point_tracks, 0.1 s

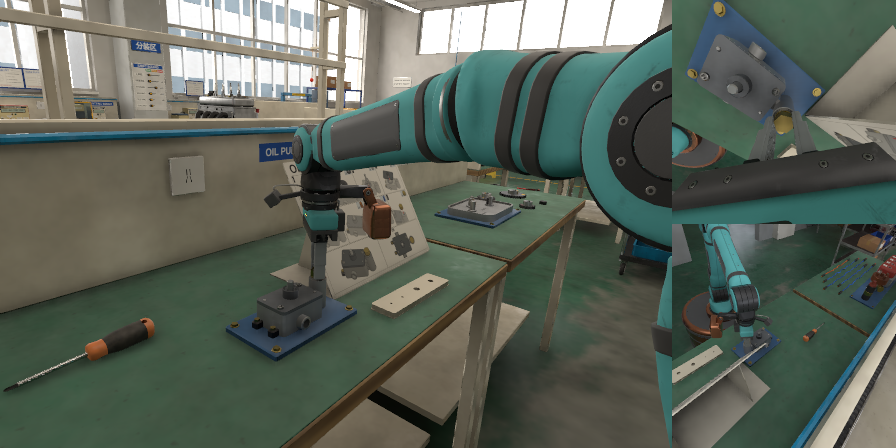R -34 85 771, -4 96 28, -20 -28 94, 23. Camera 390, 4 -96 -28
0: (318.6, 206.1, 0.737)
1: (318.9, 272.6, 0.750)
2: (315.2, 263.7, 0.791)

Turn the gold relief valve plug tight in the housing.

0: (319.1, 206.4, 0.737)
1: (316.7, 271.9, 0.755)
2: (317.1, 264.8, 0.787)
